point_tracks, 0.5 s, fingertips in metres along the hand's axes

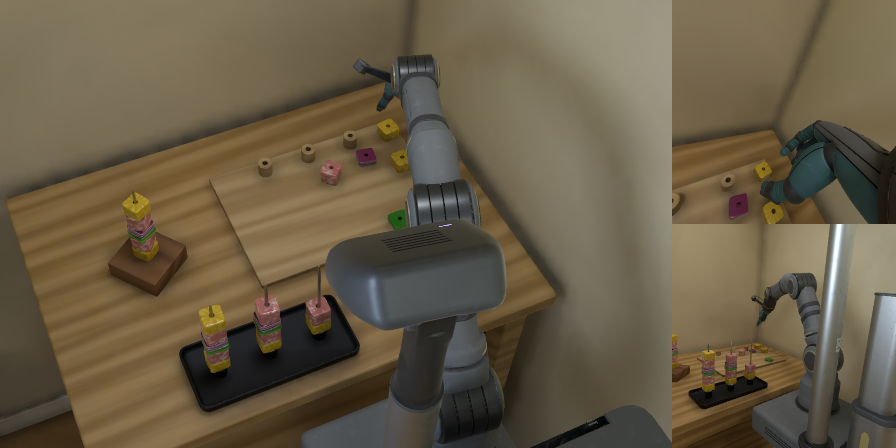R 90 -219 1689, -37 43 82, 47 -68 57, 26, tips 13 13 104, 13 66 106, 6 36 62. Base. Camera 1368, 2 -62 -79
0: (417.8, 55.5, 1.591)
1: (381.2, 103.6, 1.677)
2: (393.0, 87.5, 1.702)
3 thumb: (0.013, 0.013, 0.104)
4 index: (0.013, 0.066, 0.106)
5 middle: (0.006, 0.036, 0.062)
base: (0.000, 0.000, 0.000)

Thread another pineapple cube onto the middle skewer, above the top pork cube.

0: (414.7, 88.2, 1.687)
1: (385.0, 122.9, 1.789)
2: (405.5, 113.0, 1.805)
4 index: (0.013, 0.067, 0.106)
